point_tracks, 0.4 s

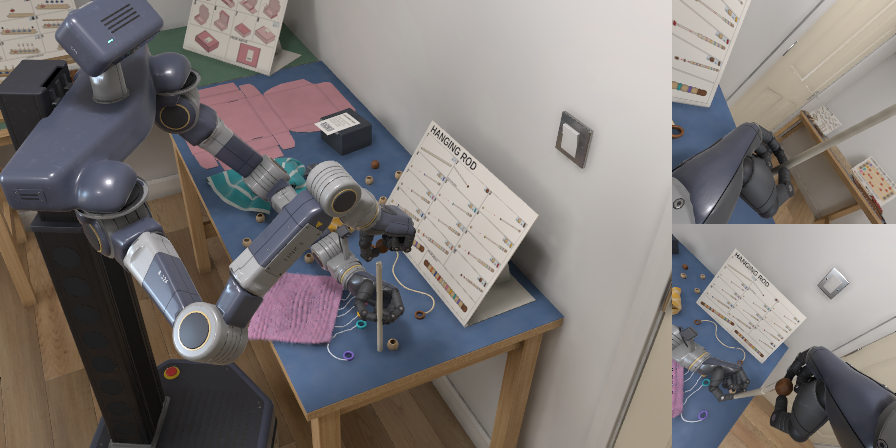R 88 55 1280, 3 77 64, 83 -37 42, 9, tips 18 29 106, 18 63 107, 6 44 68, -10 41 60, -21 40 55. L 90 200 1431, -5 69 -72, -100 -6 1, 0, tips 16 -35 106, 19 -54 108, 6 -45 63, -10 -43 56, -22 -42 51. Base. Camera 1953, -2 -78 -63
0: (384.9, 200.8, 1.203)
1: (377.2, 256.6, 1.274)
2: (390.2, 250.2, 1.286)
3: (0.018, 0.029, 0.106)
4: (0.018, 0.063, 0.107)
5: (0.006, 0.044, 0.068)
6: (-0.010, 0.041, 0.060)
7: (-0.021, 0.040, 0.055)
10: (380.1, 277.8, 1.518)
11: (374.8, 321.9, 1.431)
12: (384.7, 322.5, 1.431)
13: (0.016, -0.035, 0.106)
14: (0.019, -0.054, 0.108)
15: (0.006, -0.045, 0.063)
16: (-0.010, -0.043, 0.056)
17: (-0.022, -0.042, 0.051)
base: (0.000, 0.000, 0.000)

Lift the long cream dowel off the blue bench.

0: (384.8, 200.9, 1.203)
1: (377.4, 256.5, 1.274)
2: (389.7, 250.4, 1.285)
3: (0.018, 0.030, 0.105)
4: (0.018, 0.060, 0.106)
10: (382.0, 292.3, 1.507)
11: (375.1, 331.3, 1.409)
12: (385.2, 332.0, 1.408)
13: (0.018, -0.048, 0.099)
14: (0.022, -0.041, 0.099)
15: (0.006, -0.045, 0.064)
17: (-0.021, -0.041, 0.051)
